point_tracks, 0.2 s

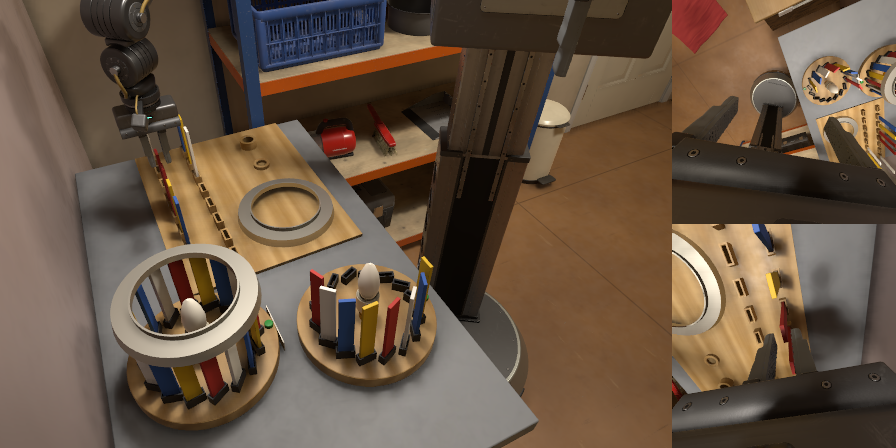R -361 -135 994, 0 73 68, -89 31 -33, 20. L 288 -157 483, 0 73 68, -99 -10 10, 110. Base. Camera 759, 0 -73 -68
0: (142.6, 104.4, 0.912)
1: (168.3, 154.6, 1.000)
2: (148.5, 159.8, 0.987)
10: (683.7, -74.0, 0.402)
11: (556.8, 60.5, 0.490)
12: (694.2, 68.8, 0.477)
base: (0.000, 0.000, 0.000)

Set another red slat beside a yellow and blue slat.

0: (145.5, 115.0, 0.927)
1: (170.6, 163.4, 1.016)
2: (151.1, 168.7, 1.002)
10: (683.9, -73.4, 0.401)
11: (556.8, 61.1, 0.489)
12: (694.4, 69.4, 0.476)
